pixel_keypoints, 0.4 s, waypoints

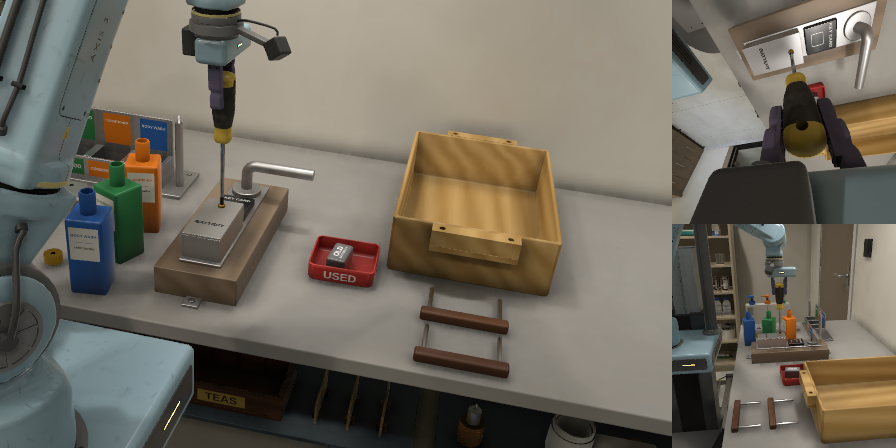R -159 -170 1034, -5 88 48, 23 -46 86, 31. Camera 632, 9 -87 -49

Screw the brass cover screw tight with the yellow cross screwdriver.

R377177513362312523392308498
